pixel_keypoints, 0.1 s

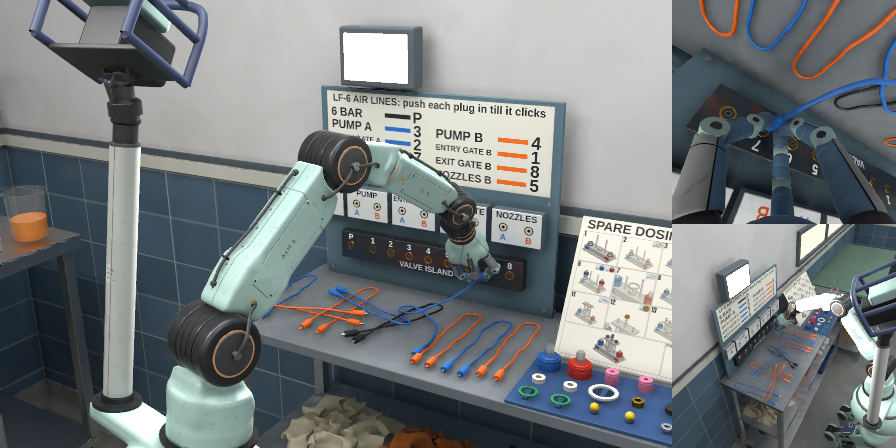R 318 117 1834, 31 62 72, -87 -13 48, 5, tips 0 -22 143, 0 1 144, -8 0 146. Base. Camera 1677, -3 -95 -32

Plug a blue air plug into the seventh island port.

R627527500647577497628572503t500520491i473484473m534485470 B500500500
